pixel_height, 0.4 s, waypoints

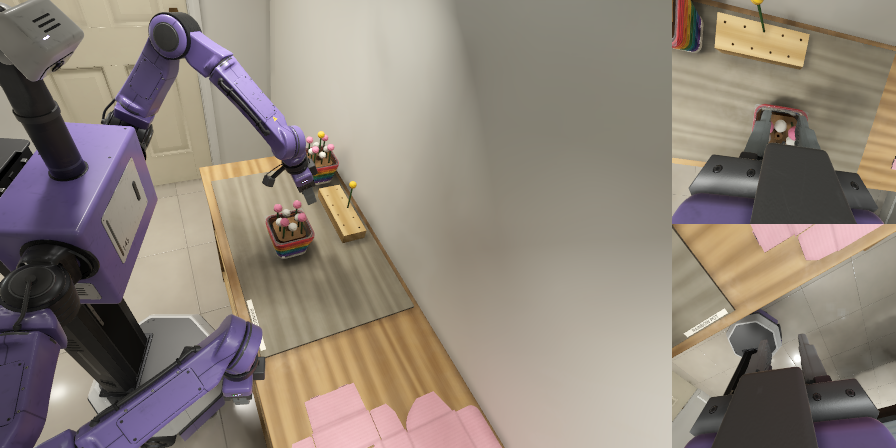R -93 799 256, 0 100 0, 9 0 -100, 40. L 10 755 790, 30 94 13, 39 0 -92, 36. Base. Camera 989, 9 74 67, 99 -12 0

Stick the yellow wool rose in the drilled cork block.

R242386191 L349172223500499502500 B500500500
